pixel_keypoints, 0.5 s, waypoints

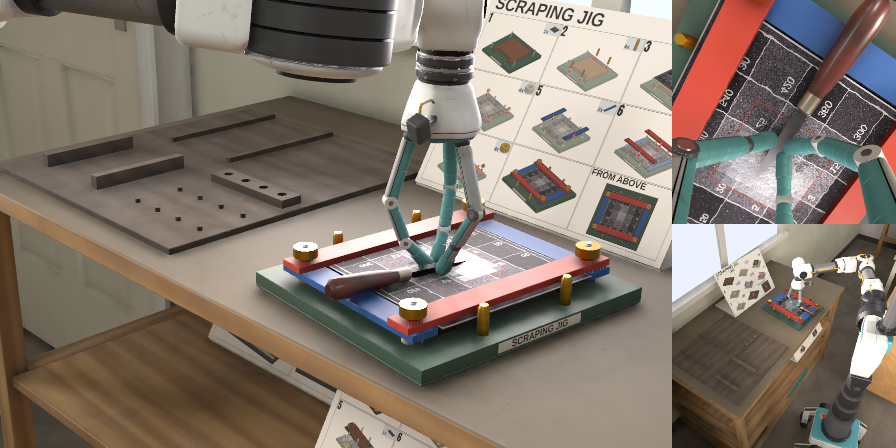R 107 41 1174, -2 94 35, -62 -29 73, 5, tips 0 -13 199, 2 5 198, -7 4 198. Base. Camera 508, 0 -93 -36

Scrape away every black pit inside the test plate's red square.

R620415476616579478608569477t500507498i495494498m505497499 B500500499
